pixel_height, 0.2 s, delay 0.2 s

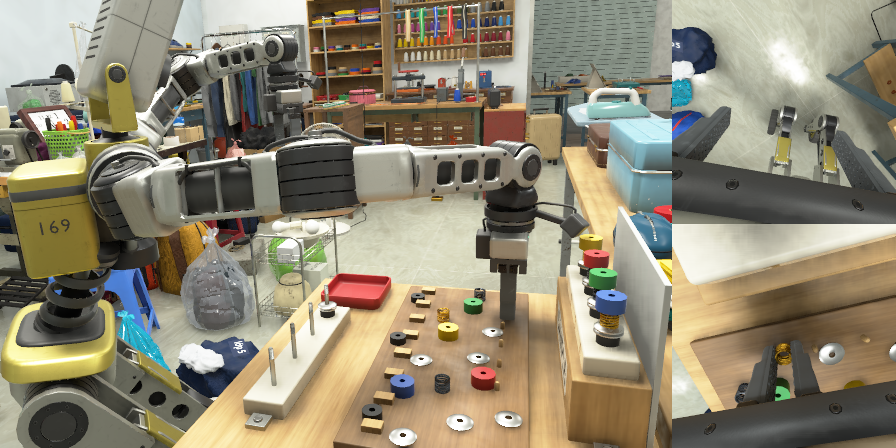R 229 348 734, 0 100 0, -32 0 -95, 16. L -119 165 1263, 0 100 0, 38 0 -92, 110. Base. Camera 377, -2 27 96, 100 6 0

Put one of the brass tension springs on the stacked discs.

R486266091500500500484 L287143212 B500500500
